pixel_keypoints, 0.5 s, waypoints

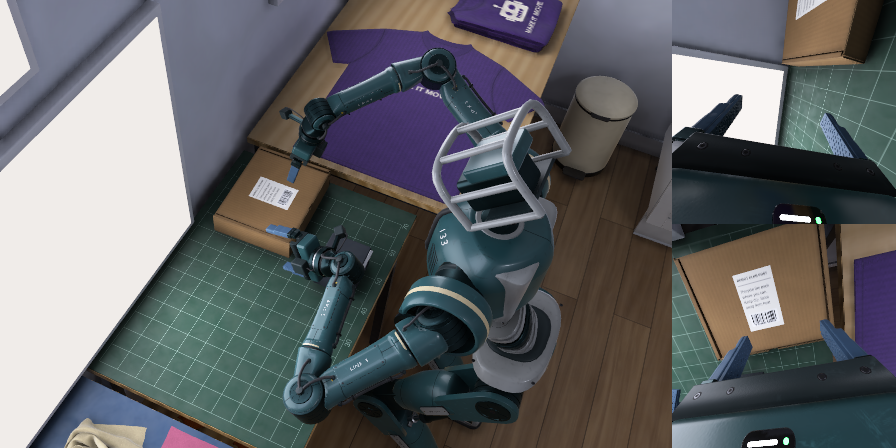R -94 -157 1896, -26 51 82, 38 -73 57, 96. L -132 58 1727, -76 -19 63, 29 76 58, 110. Base. Camera 1579, 6 -61 -79

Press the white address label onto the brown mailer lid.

R503361494481427492500380495 L481551500
